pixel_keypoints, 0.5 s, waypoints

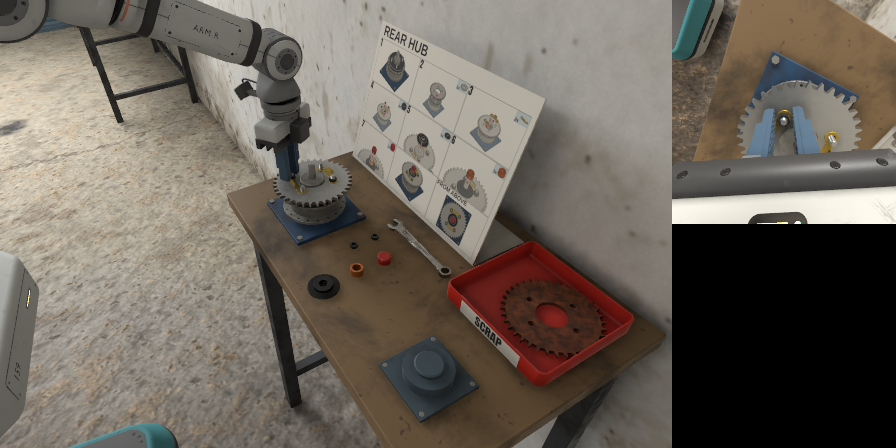R -89 -102 910, 4 76 65, 49 -58 65, 18. Base. Camera 605, -4 -76 -65

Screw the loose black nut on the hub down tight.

R449333501447418516462418487 B500500500
